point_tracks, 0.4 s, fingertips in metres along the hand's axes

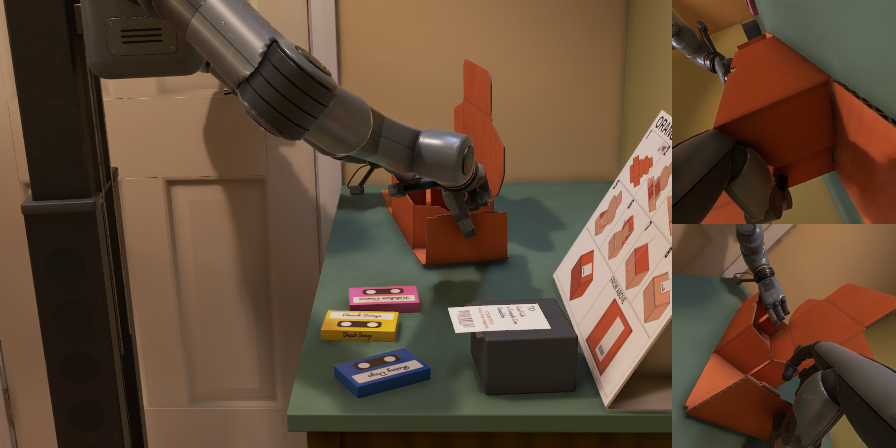R 222 -4 1533, 34 78 52, 14 -59 80, 26, tips 17 17 107, 27 75 109, 6 44 75, -13 40 67. L 223 -87 1801, 95 19 24, -20 -20 96, 0, tips 15 -37 108, 24 -50 108, 6 -45 64, -14 -43 56. Base. Camera 544, -4 -95 -31
0: (450.0, 160.9, 1.471)
1: (469.7, 228.9, 1.515)
2: (470.3, 212.6, 1.551)
3 thumb: (0.017, 0.017, 0.107)
4 index: (0.027, 0.075, 0.109)
5 middle: (0.006, 0.044, 0.075)
6 ring: (-0.013, 0.040, 0.067)
10: (391.9, 165.4, 1.772)
11: (448.6, 177.1, 1.811)
12: (451.9, 178.7, 1.791)
13 thumb: (0.015, -0.037, 0.108)
14 index: (0.024, -0.050, 0.108)
15 middle: (0.006, -0.045, 0.064)
16 ring: (-0.014, -0.043, 0.056)
base: (0.000, 0.000, 0.000)

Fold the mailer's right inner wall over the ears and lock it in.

0: (447.9, 162.0, 1.474)
1: (468.7, 230.1, 1.515)
2: (469.3, 216.0, 1.550)
3 thumb: (0.018, 0.017, 0.107)
4 index: (0.025, 0.066, 0.109)
5 middle: (0.006, 0.044, 0.076)
6 ring: (-0.013, 0.041, 0.066)
10: (391.0, 172.3, 1.777)
11: (448.0, 182.3, 1.815)
12: (451.2, 184.0, 1.795)
13 thumb: (0.021, -0.053, 0.097)
14 index: (0.023, -0.036, 0.097)
16 ring: (-0.013, -0.042, 0.057)
base: (0.000, 0.000, 0.001)
